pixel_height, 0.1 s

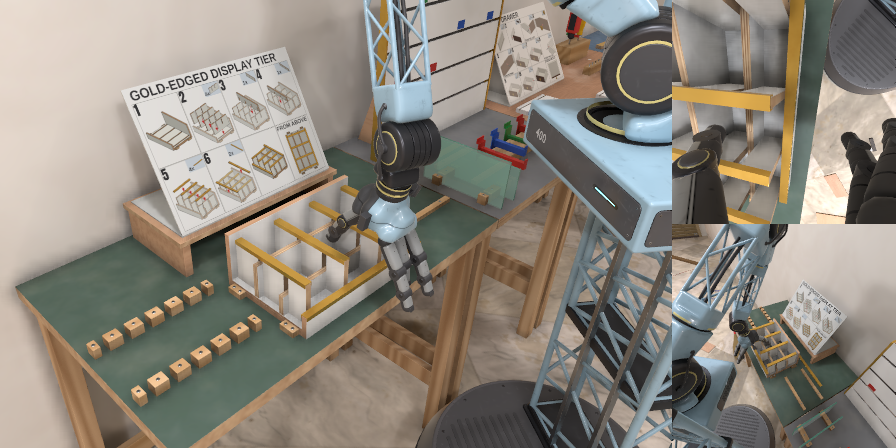R 80 680 914, -17 97 16, 71 23 -66, 152, tips 0 -92 176, 30 123 158, 0 90 178, -30 123 158. Base. Camera 768, 2 55 84, 100 -3 0

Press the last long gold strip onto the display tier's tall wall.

R367255101t500499500i500501499m500500500r500501499 B500500500
